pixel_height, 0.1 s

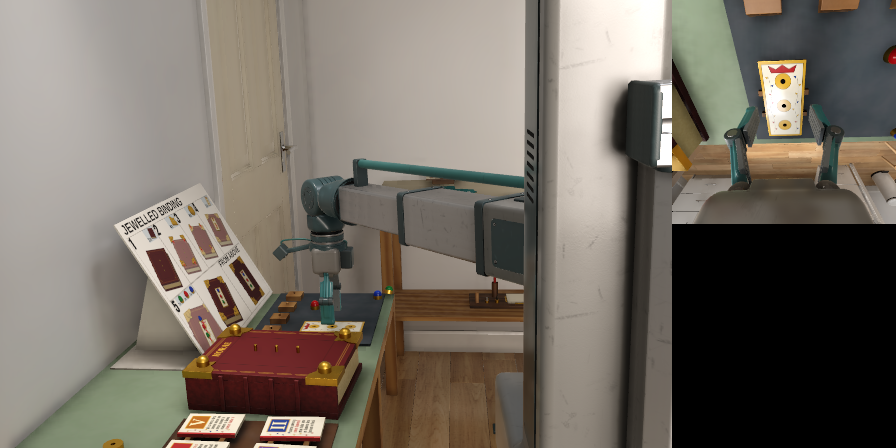R -34 463 1282, 0 100 -1, 16 1 99, 64. Camera 510, -1 22 98, 100 5 0

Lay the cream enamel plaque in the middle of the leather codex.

R331316037
